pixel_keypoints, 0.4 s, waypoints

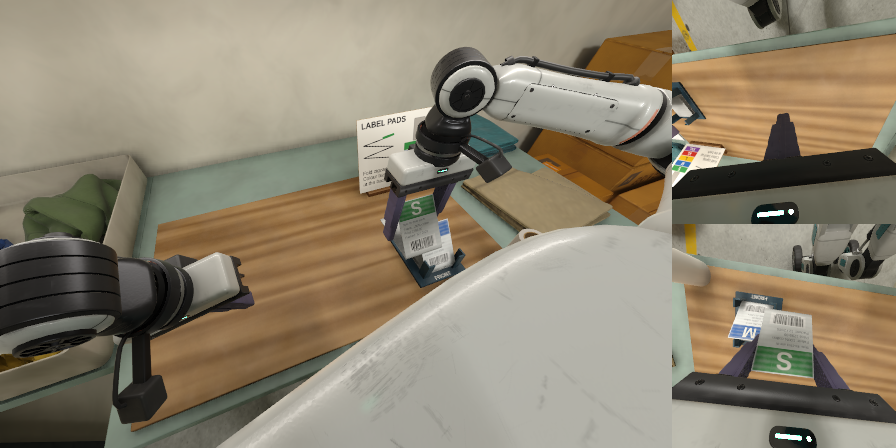R 143 5 483, -1 65 76, -94 26 -23, 78. L -152 127 409, 14 31 94, -90 43 -1, 0. Camera 502, 0 -66 -76

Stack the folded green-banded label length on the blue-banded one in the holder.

R628428534622491525584508529 L360609501402617500415607501
